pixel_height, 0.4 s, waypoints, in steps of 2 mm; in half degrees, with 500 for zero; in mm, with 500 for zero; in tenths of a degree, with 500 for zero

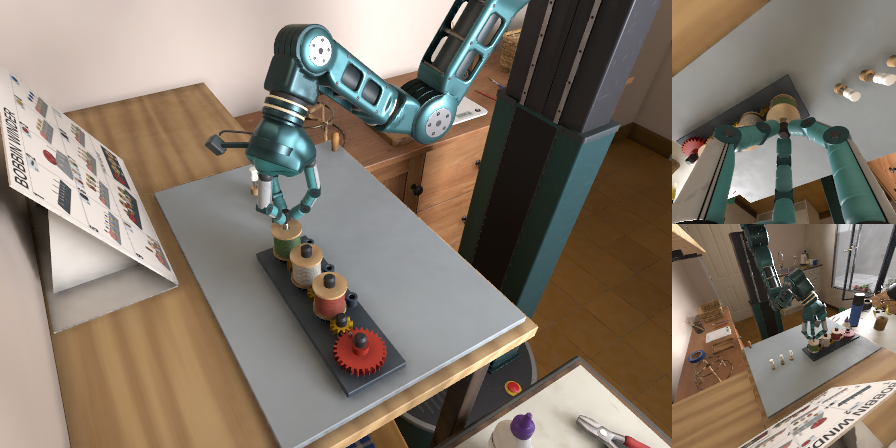R -72 489 587, 1 100 0, 49 0 87, 12, tips 0 -15 151, 12 7 152, -12 7 152. Base. Camera 1537, 1 66 75, 100 -1 0

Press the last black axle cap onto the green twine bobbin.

R285218516499500497488t500506497i492494495m509494495 B500500500
